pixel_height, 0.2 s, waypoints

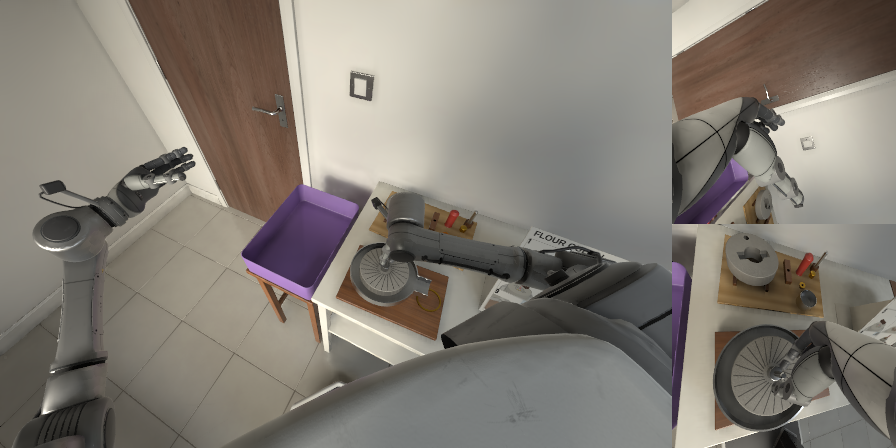R 152 660 378, -38 90 -20, 80 43 41, 12, tips 15 31 134, 17 70 135, 7 49 70, -11 45 63. L -340 370 453, 90 -17 40, 34 -29 -90, 104, tips 9 10 133, 25 -112 135, 7 -113 135, -11 -113 131. Camera 815, 0 79 61, 100 0 0

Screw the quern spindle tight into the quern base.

R387259152506459499509t499493500i499507500m500499506r501498506 L180163445
